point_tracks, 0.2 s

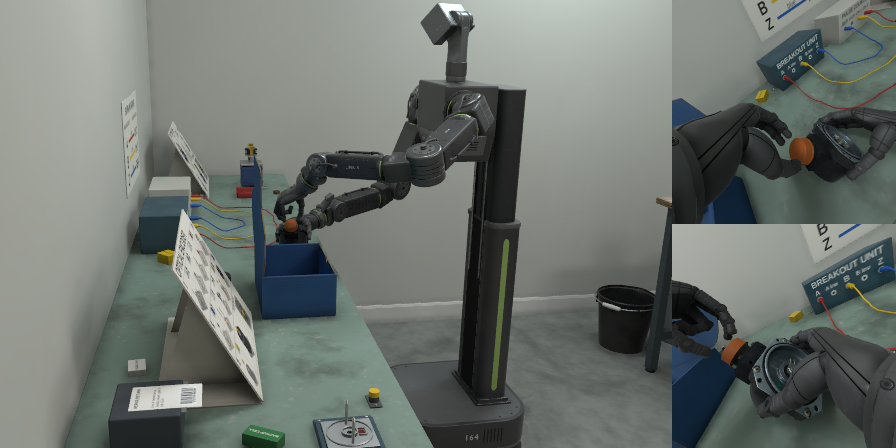R -126 36 2083, -12 57 -81, -99 -8 9, 81, tips 13 -6 104, 18 91 102, 3 86 106, -10 89 101, -23 93 82. L -130 -20 2003, 2 86 51, 100 3 -8, 29, tips 13 -18 105, 20 -60 105, 5 -58 106, -9 -33 55, -18 -33 50. Base. Camera 655, 2 -96 -26
0: (299.7, 212.8, 2.181)
1: (309.6, 236.4, 2.078)
2: (276.5, 233.6, 2.088)
3: (0.013, -0.006, 0.104)
4: (0.018, 0.091, 0.102)
5: (0.003, 0.086, 0.106)
6: (-0.010, 0.089, 0.101)
7: (-0.023, 0.093, 0.082)
10: (287.6, 178.9, 1.942)
11: (298.3, 216.4, 2.001)
12: (281.4, 216.0, 2.005)
13: (0.013, -0.018, 0.105)
14: (0.020, -0.060, 0.105)
15: (0.005, -0.058, 0.106)
16: (-0.009, -0.033, 0.055)
17: (-0.018, -0.033, 0.050)
base: (0.000, 0.000, 0.000)

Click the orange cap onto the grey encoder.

0: (299.7, 212.8, 2.181)
1: (307.3, 236.3, 2.079)
2: (278.8, 233.8, 2.087)
3: (0.007, 0.019, 0.105)
4: (0.018, 0.078, 0.105)
5: (0.004, 0.069, 0.106)
6: (-0.010, 0.081, 0.103)
7: (-0.021, 0.092, 0.083)
10: (287.6, 179.0, 1.942)
11: (296.9, 216.4, 2.001)
12: (282.8, 216.0, 2.004)
13: (0.013, -0.022, 0.105)
14: (0.020, -0.055, 0.105)
15: (0.005, -0.052, 0.106)
17: (-0.017, -0.033, 0.050)
